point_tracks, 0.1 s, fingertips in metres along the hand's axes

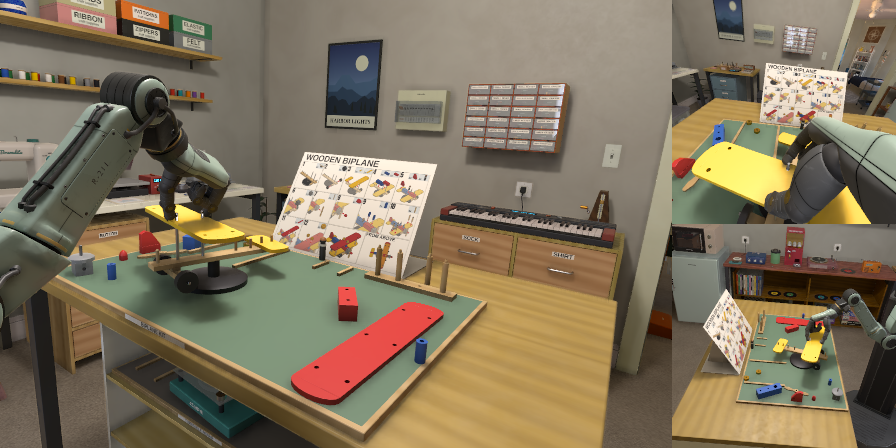R -280 -26 810, -35 76 54, 75 -11 65, 32, tips 21 21 149, 19 91 150, 8 54 75, -14 52 67. Base. Camera 332, 5 -97 -22
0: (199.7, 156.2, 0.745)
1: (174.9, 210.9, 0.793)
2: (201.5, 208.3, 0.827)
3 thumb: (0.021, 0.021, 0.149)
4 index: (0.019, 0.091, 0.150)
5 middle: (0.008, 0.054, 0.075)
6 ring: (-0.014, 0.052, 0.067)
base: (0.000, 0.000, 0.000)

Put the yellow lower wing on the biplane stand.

0: (199.7, 157.3, 0.745)
1: (178.9, 211.5, 0.798)
2: (197.8, 209.7, 0.822)
3 thumb: (0.023, 0.059, 0.138)
4 index: (0.025, 0.052, 0.138)
5 middle: (0.008, 0.053, 0.076)
